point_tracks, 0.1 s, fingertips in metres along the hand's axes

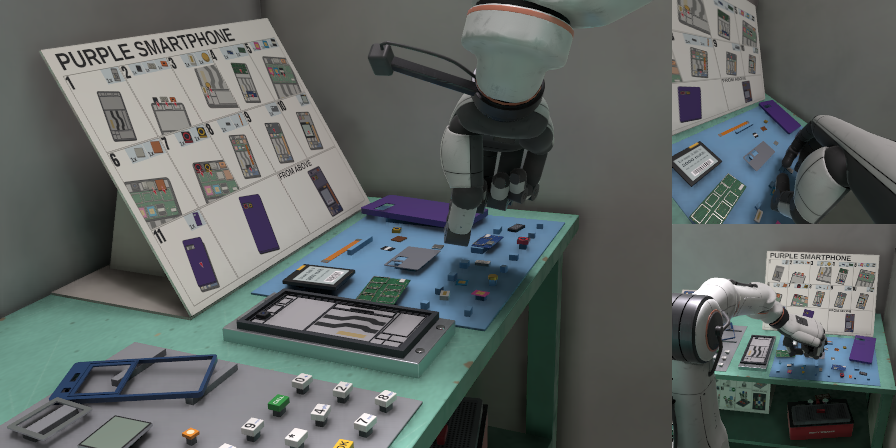R 132 14 883, -11 91 39, 22 -36 91, 2, tips 24 50 155, 26 84 156, 9 62 105, -14 57 94, -30 55 85. Base. Camera 1098, -5 -95 -30
0: (474.6, 130.6, 0.836)
1: (454.1, 239.3, 0.873)
2: (455.8, 231.8, 0.893)
3 thumb: (0.024, 0.050, 0.155)
4 index: (0.026, 0.084, 0.156)
5 middle: (0.009, 0.062, 0.105)
6 ring: (-0.014, 0.057, 0.094)
7 little: (-0.030, 0.055, 0.085)
base: (0.000, 0.000, 0.000)

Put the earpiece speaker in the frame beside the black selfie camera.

0: (490.4, 130.5, 0.845)
1: (470.1, 236.9, 0.886)
2: (474.6, 229.6, 0.905)
5 middle: (0.008, 0.062, 0.106)
6 ring: (-0.015, 0.057, 0.093)
